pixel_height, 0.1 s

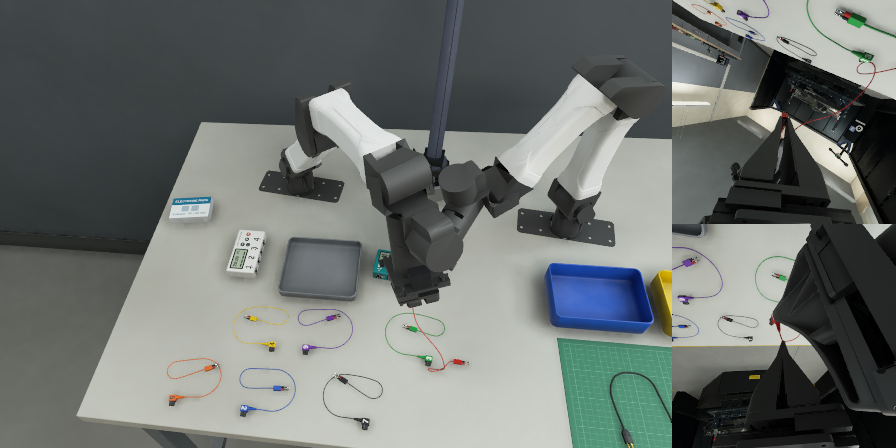R 76 755 447, 12 94 -32, 98 -5 21, 0. L 78 794 472, -57 23 -79, 82 25 -52, 7. Camera 919, -5 78 62, 100 6 0

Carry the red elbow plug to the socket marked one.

R409293165500500500515 L408292126500500500493
